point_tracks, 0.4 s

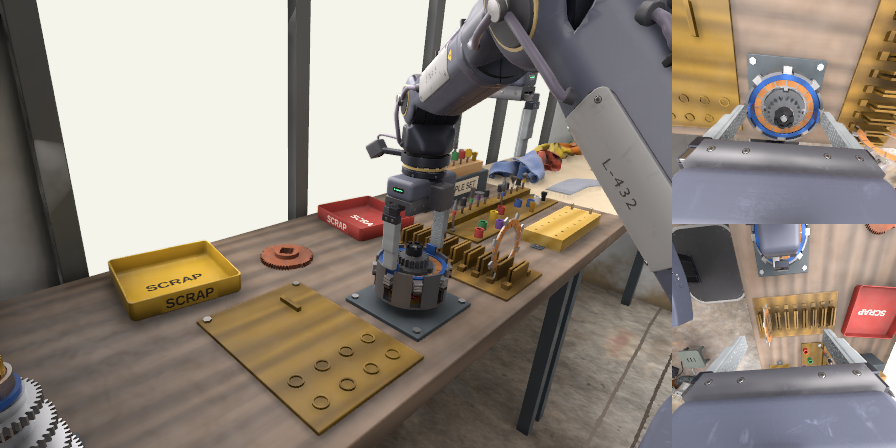R 248 -136 719, -4 93 37, -69 -29 66, 110. L 123 40 671, -4 93 36, 72 -23 65, 110. Base. Camera 377, 4 -93 -37
0: (497.1, 64.8, 0.675)
1: (522.6, 148.4, 0.676)
2: (450.3, 135.4, 0.762)
10: (422.6, 173.5, 0.627)
11: (437.7, 238.2, 0.714)
12: (387.1, 260.5, 0.629)
base: (0.000, 0.000, 0.000)

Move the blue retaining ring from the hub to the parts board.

10: (422.1, 175.5, 0.629)
11: (433.4, 241.5, 0.708)
12: (391.4, 260.1, 0.637)
